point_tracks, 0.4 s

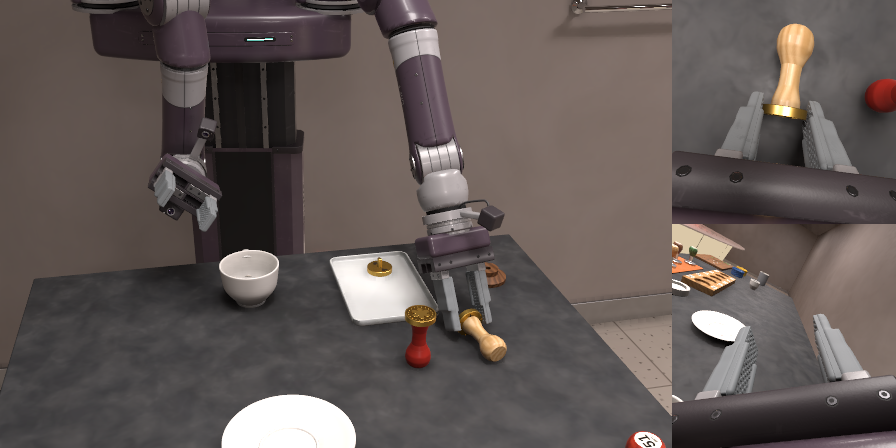R -200 -22 1021, 21 33 -92, -78 -51 -36, 55. L 183 132 1057, 19 98 -3, -92 17 -35, 39. Camera 610, 0 -90 -44
0: (183.6, 181.7, 1.131)
1: (209.3, 220.6, 1.034)
2: (162.1, 191.9, 1.007)
10: (449.7, 232.9, 1.061)
11: (448.1, 322.0, 1.046)
12: (484.5, 313.1, 1.067)

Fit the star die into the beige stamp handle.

0: (183.7, 181.7, 1.131)
1: (209.4, 220.7, 1.034)
2: (162.1, 192.0, 1.007)
10: (449.9, 233.4, 1.061)
11: (441.2, 324.1, 1.044)
12: (490.4, 312.2, 1.072)
